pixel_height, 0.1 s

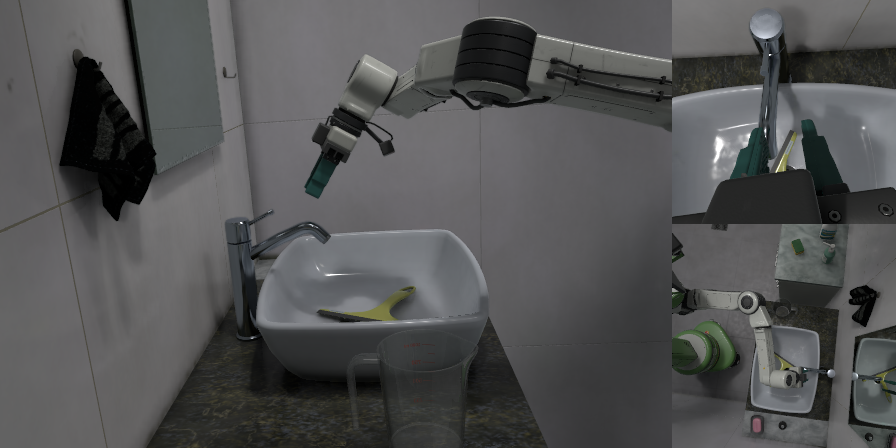R -57 215 1094, -53 85 -2, -8 -2 100, 34. Camera 505, -2 26 97, 100 7 0

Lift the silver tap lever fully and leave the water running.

R289187295499512506500
